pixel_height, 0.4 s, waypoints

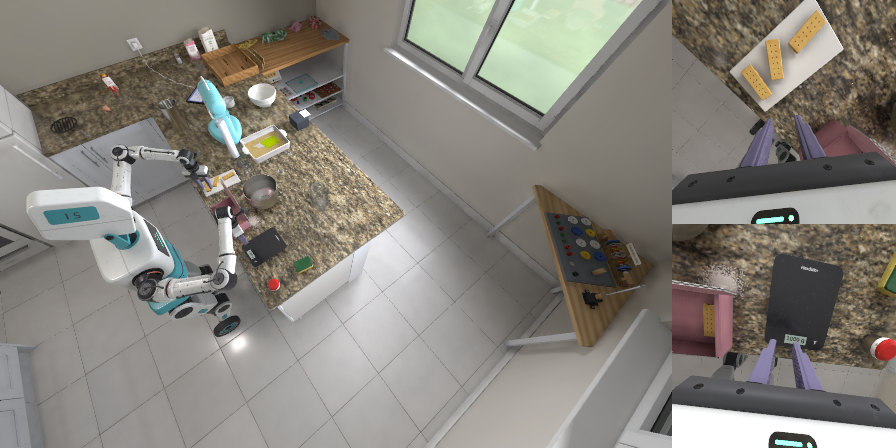R -488 1251 585, 5 100 -5, 62 -7 -79, 30. L -783 1264 950, 1 100 -1, 100 -1 5, 39. Base. Camera 1378, 1 88 48, 100 -1 0

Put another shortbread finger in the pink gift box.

R243239127 L204181062501450501500 B500500500
